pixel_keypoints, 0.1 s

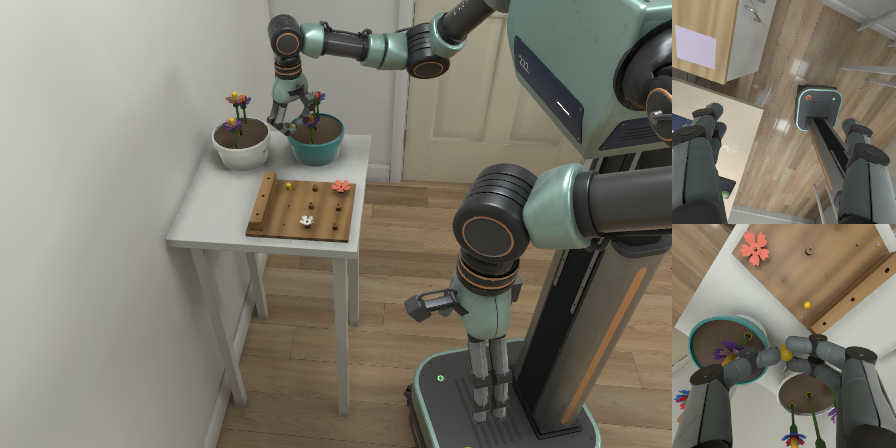R -100 -225 1360, 2 72 70, -76 47 -46, 4, tips 0 -12 129, 12 9 131, -12 9 130. L 156 158 688, 3 72 69, -19 -68 71, 126, tips 0 75 145, 12 -74 147, -12 -74 147. Base. Camera 931, -2 -72 -69

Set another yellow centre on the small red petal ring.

R453260512460327509454329512t500501499i500499499m500499499 L643600500 B500500500
